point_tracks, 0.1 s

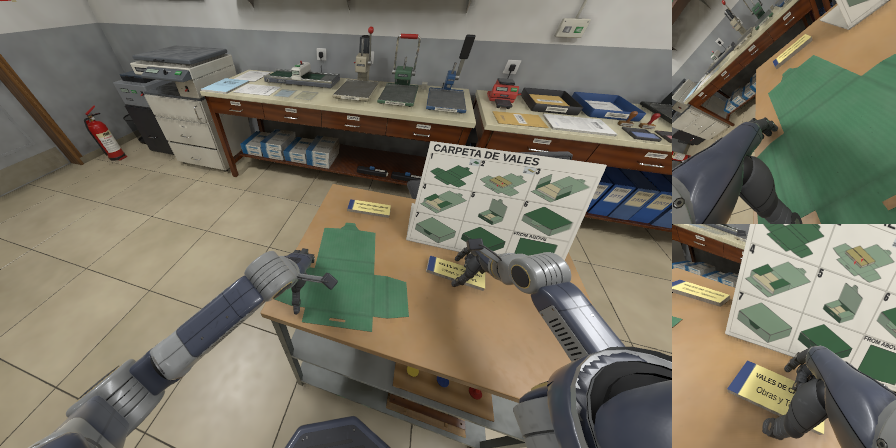R 336 127 678, -31 57 76, 40 -64 65, 51, tips 15 2 124, 15 92 126, 6 44 74, -10 40 66, -22 39 60. L -85 163 657, 0 72 70, -14 69 -71, 96, tips 15 30 113, 21 -123 113, 4 -124 114, -13 -125 110, -29 -118 92. Base. Camera 586, 0 -71 -70
0: (491.0, 247.2, 0.587)
1: (455.4, 278.9, 0.655)
2: (457.4, 259.2, 0.701)
3: (0.015, 0.002, 0.124)
4: (0.015, 0.092, 0.126)
5: (0.006, 0.044, 0.074)
6: (-0.010, 0.040, 0.066)
7: (-0.022, 0.039, 0.060)
10: (298.6, 255.8, 0.574)
11: (297.9, 303.6, 0.616)
12: (307.9, 266.0, 0.698)
13: (0.015, 0.030, 0.113)
14: (0.021, -0.123, 0.113)
15: (0.004, -0.124, 0.114)
16: (-0.013, -0.125, 0.110)
17: (-0.029, -0.118, 0.092)
base: (0.000, 0.000, 0.000)

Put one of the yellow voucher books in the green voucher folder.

0: (490.6, 248.0, 0.589)
1: (455.1, 279.6, 0.657)
2: (457.2, 259.9, 0.703)
4: (0.014, 0.092, 0.125)
7: (-0.021, 0.039, 0.060)
16: (-0.013, -0.124, 0.110)
17: (-0.029, -0.120, 0.089)
